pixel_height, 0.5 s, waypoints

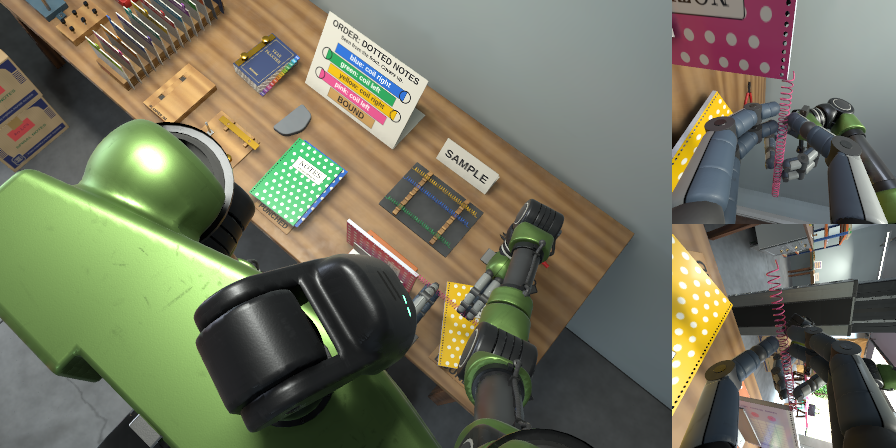R 268 1169 236, -63 28 -73, -22 -96 -18, 9, tips 0 -14 145, 12 12 146, -12 12 146. L 195 1171 279, 66 14 74, 8 -99 11, 8, tips 0 12 145, 12 -13 146, -12 -13 146. Base. Camera 1336, -1 94 35, 100 1 0

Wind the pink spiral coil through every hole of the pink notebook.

R467309167500500500516t500492500i500508500m500508500 L431290164500500500492t500491497i500506498m500506498 B500500500
